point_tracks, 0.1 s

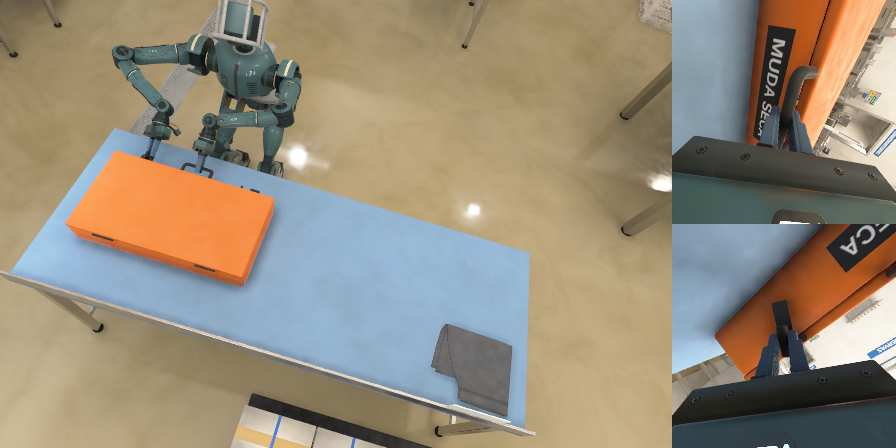R -787 -298 1772, -24 96 -12, 88 16 -46, 14. L -578 -228 1755, -29 95 9, -3 8 -100, 14. Base. Camera 1599, 14 -48 -87
0: (158.1, 126.4, 1.787)
1: (147.4, 152.5, 1.779)
2: (152.7, 153.1, 1.764)
10: (205.2, 141.3, 1.745)
11: (196.3, 168.7, 1.739)
12: (199.2, 169.1, 1.772)
base: (0.000, 0.000, 0.000)

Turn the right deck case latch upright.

0: (158.0, 126.6, 1.782)
1: (147.1, 152.6, 1.773)
2: (152.1, 153.3, 1.760)
10: (204.9, 142.6, 1.747)
11: (196.3, 170.0, 1.744)
12: (198.7, 170.3, 1.773)
